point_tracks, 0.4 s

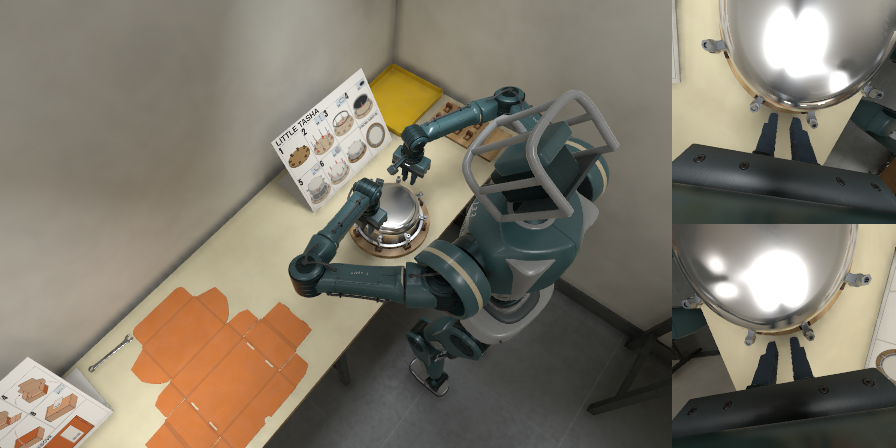R 239 -147 1504, 7 48 87, -82 -48 33, 18. L 98 10 1428, 6 47 88, 78 53 -34, 18. Base. Camera 1381, -6 -48 -88
0: (410.9, 155.7, 1.399)
1: (413.2, 180.7, 1.497)
2: (403.0, 175.4, 1.510)
10: (366.7, 206.9, 1.322)
11: (371.6, 229.7, 1.421)
12: (361.7, 223.0, 1.434)
base: (0.000, 0.000, 0.000)

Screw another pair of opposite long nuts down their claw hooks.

0: (404.9, 152.6, 1.403)
1: (408.0, 173.5, 1.510)
2: (396.8, 176.5, 1.507)
10: (372.3, 209.5, 1.315)
11: (377.8, 227.5, 1.421)
12: (365.8, 230.4, 1.419)
